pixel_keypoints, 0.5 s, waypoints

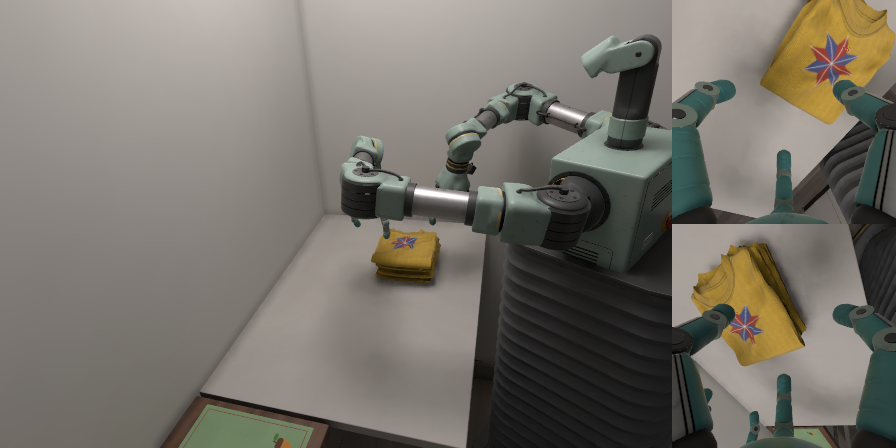R 323 -33 1374, -5 80 60, 23 59 -77, 103, tips 0 -60 147, 52 30 146, -52 30 147. L 122 -4 1355, 18 76 62, 65 -57 51, 103, tips 0 60 147, 51 -30 147, -51 -30 146. Base. Camera 871, -10 -87 -48

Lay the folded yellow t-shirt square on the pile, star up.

R630437435613474442632514428t500500500i500500501m500500500 L527491350545526367520573341t500500500i500500500m500500500 B500500500
